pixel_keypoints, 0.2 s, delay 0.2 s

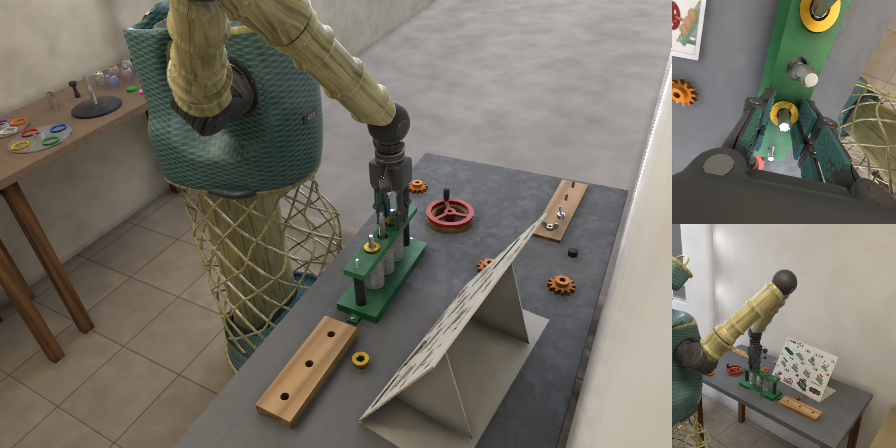R 130 -20 1210, 10 81 58, -86 -23 46, 31. Base. Camera 862, -10 -80 -59

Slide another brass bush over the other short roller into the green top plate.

R553423504559491510551488498
